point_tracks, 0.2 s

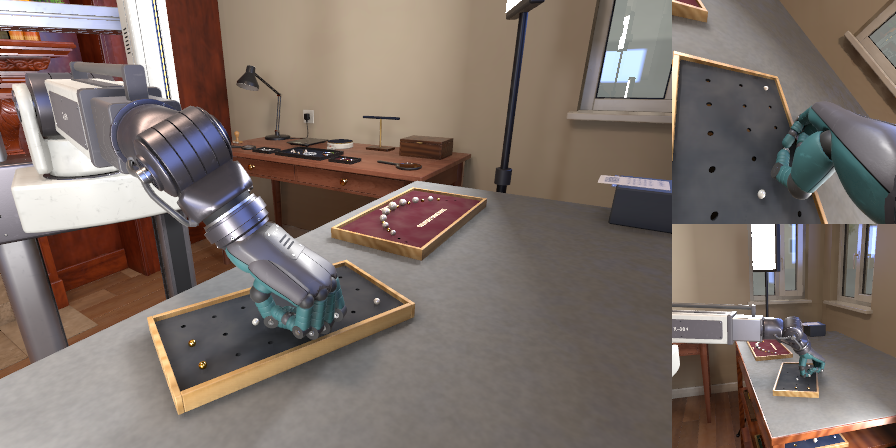R -39 124 453, -3 93 36, 98 10 -17, 0, tips 17 37 103, 20 55 103, 7 35 84, -8 31 76, -18 32 67. Camera 282, -2 -94 -34
0: (300.5, 235.2, 0.410)
1: (291.5, 332.5, 0.455)
2: (308.7, 335.2, 0.451)
3: (0.017, 0.037, 0.103)
4: (0.020, 0.055, 0.103)
5: (0.007, 0.035, 0.084)
6: (-0.008, 0.031, 0.076)
7: (-0.018, 0.032, 0.067)

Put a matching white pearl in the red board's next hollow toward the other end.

0: (300.0, 233.9, 0.409)
1: (291.1, 331.3, 0.454)
2: (308.3, 334.0, 0.451)
3: (0.017, 0.039, 0.103)
4: (0.020, 0.054, 0.102)
5: (0.007, 0.033, 0.080)
6: (-0.008, 0.030, 0.072)
7: (-0.017, 0.031, 0.065)
